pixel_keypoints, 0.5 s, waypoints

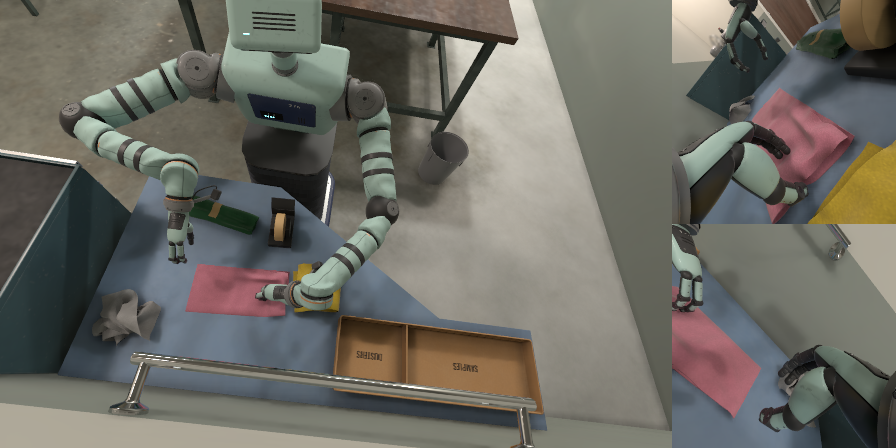R -387 69 784, -14 65 75, -8 75 -66, 44, tips 12 11 104, 18 68 105, 3 67 105. L -166 203 844, -16 42 89, 98 14 11, 42, tips 13 -13 104, 18 -65 105, 4 -70 105. Base. Camera 875, 11 -43 -90

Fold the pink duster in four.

R339494500355526497347552504t500500500i500500500m500500500 L438592503448609502429605502t500494500i500504500m500503500 B500500500
